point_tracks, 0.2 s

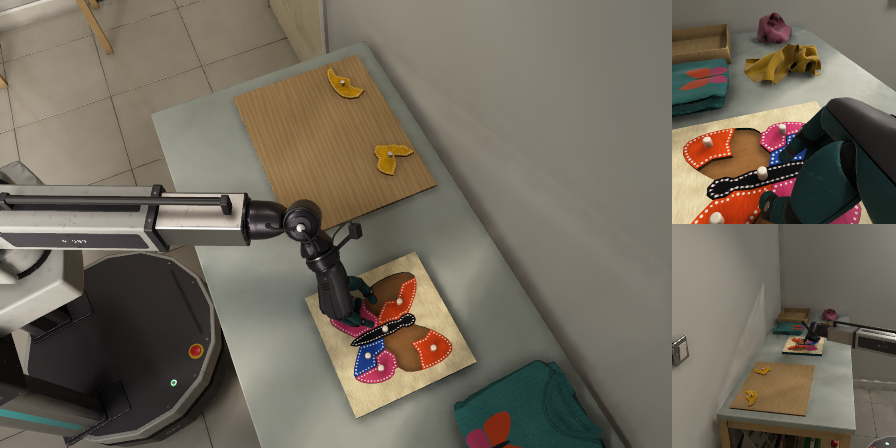R 68 172 999, 67 41 62, -15 89 -43, 15, tips 15 24 122, 15 72 123, 7 36 86, -8 31 77, -18 32 69. Camera 1037, -3 -45 -89
0: (328.2, 290.5, 0.924)
1: (370.5, 301.9, 1.006)
2: (368.4, 319.0, 0.991)
3: (0.015, 0.024, 0.122)
4: (0.015, 0.072, 0.123)
5: (0.007, 0.036, 0.086)
6: (-0.008, 0.031, 0.077)
7: (-0.018, 0.032, 0.069)

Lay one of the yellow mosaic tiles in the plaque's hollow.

0: (332.0, 267.8, 0.942)
1: (372.6, 277.3, 1.027)
2: (372.2, 293.7, 1.012)
4: (0.015, 0.071, 0.123)
5: (0.007, 0.036, 0.087)
7: (-0.018, 0.032, 0.071)
